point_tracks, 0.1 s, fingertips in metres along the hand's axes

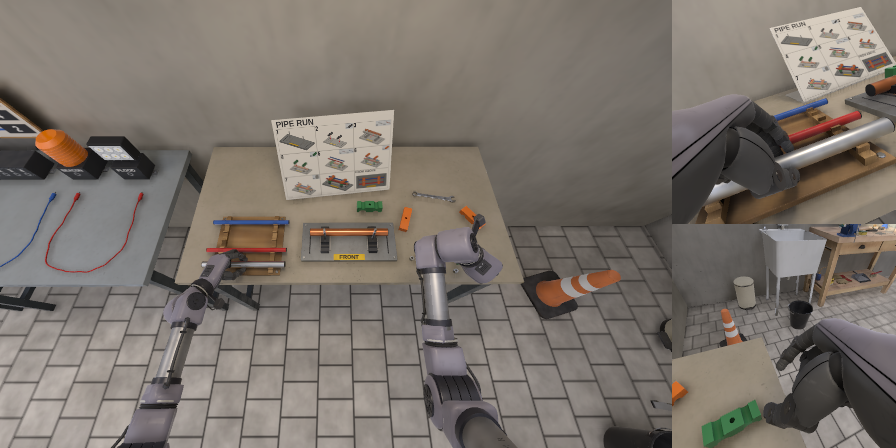R 413 100 737, 25 0 97, 77 61 -20, 26, tips 15 18 124, 23 75 126, 5 44 74, -11 41 66, -27 38 59. L -316 138 855, 41 8 91, 0 100 -9, 18, tips 15 -31 125, 22 -64 125, 5 -64 125, -11 -40 66, -27 -37 60. Base. Head 0 63. Camera 853, 0 -45 -89
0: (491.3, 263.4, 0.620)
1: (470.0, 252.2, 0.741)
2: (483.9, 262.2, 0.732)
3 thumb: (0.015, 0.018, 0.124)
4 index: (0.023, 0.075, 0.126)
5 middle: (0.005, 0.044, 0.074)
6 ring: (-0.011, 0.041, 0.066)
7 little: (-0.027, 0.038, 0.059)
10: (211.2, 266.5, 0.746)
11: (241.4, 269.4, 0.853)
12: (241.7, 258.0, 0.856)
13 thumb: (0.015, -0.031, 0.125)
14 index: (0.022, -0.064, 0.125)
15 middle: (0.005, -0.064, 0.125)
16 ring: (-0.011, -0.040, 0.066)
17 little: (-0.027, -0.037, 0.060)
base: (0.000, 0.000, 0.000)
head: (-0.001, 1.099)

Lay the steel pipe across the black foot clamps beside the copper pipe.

0: (491.3, 263.3, 0.620)
1: (470.0, 252.2, 0.741)
2: (483.9, 262.2, 0.732)
5 middle: (0.005, 0.044, 0.073)
6 ring: (-0.012, 0.041, 0.065)
10: (211.2, 266.5, 0.746)
11: (241.5, 266.8, 0.854)
12: (241.7, 260.6, 0.856)
13 thumb: (0.018, -0.057, 0.114)
14 index: (0.021, -0.052, 0.121)
15 middle: (0.005, -0.052, 0.120)
16 ring: (-0.011, -0.040, 0.064)
17 little: (-0.027, -0.037, 0.057)
